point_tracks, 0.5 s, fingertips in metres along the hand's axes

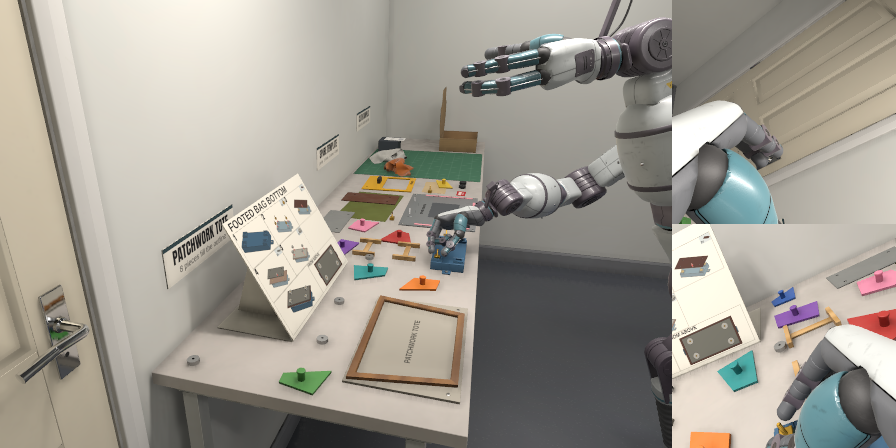R 298 72 1405, -45 80 -40, -78 -13 62, 7, tips 21 39 154, 23 78 155, 9 54 92. L 240 -258 788, -86 -9 50, 47 -50 73, 119, tips 21 14 152, 30 -130 154, 6 -130 154. Base. Camera 636, -1 -93 -36
0: (452.7, 215.0, 1.453)
1: (442.4, 248.8, 1.396)
2: (433.9, 247.3, 1.413)
3 thumb: (0.021, 0.039, 0.154)
4 index: (0.023, 0.078, 0.155)
5 middle: (0.009, 0.054, 0.092)
10: (564.5, 57.7, 0.729)
11: (493.2, 53.3, 0.839)
12: (471.9, 75.7, 0.738)
13 thumb: (0.021, 0.014, 0.152)
14 index: (0.030, -0.130, 0.154)
15 middle: (0.006, -0.130, 0.154)
base: (0.000, 0.000, 0.000)

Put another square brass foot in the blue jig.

0: (460.8, 204.5, 1.483)
1: (449.2, 236.8, 1.429)
2: (440.9, 235.3, 1.447)
3 thumb: (0.021, 0.038, 0.154)
5 middle: (0.009, 0.054, 0.093)
10: (564.7, 57.6, 0.729)
11: (493.4, 53.2, 0.839)
12: (472.0, 75.5, 0.738)
13 thumb: (0.021, 0.013, 0.152)
